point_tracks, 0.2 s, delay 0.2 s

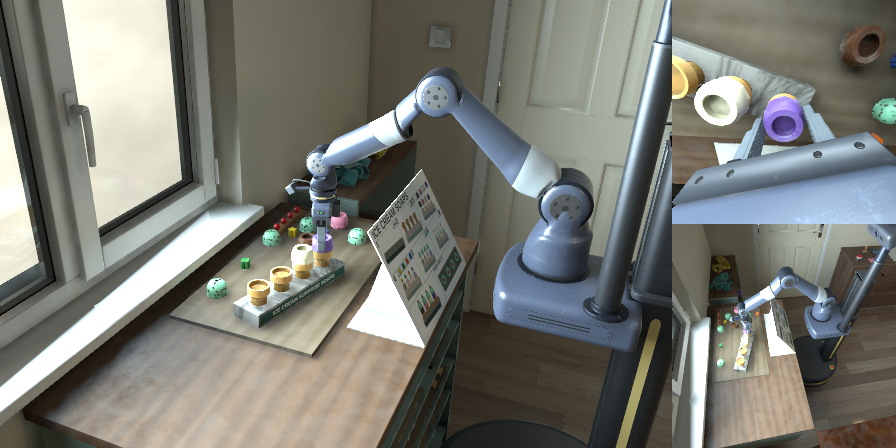R -36 44 1696, -2 90 44, 4 -44 90, 55. Base. Camera 900, 2 -90 -44
0: (321.8, 197.8, 1.643)
1: (320.3, 246.6, 1.662)
2: (322.1, 233.3, 1.729)
base: (0.000, 0.000, 0.000)

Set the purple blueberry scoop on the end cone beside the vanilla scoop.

0: (321.6, 198.2, 1.643)
1: (320.1, 247.9, 1.657)
2: (322.1, 232.9, 1.734)
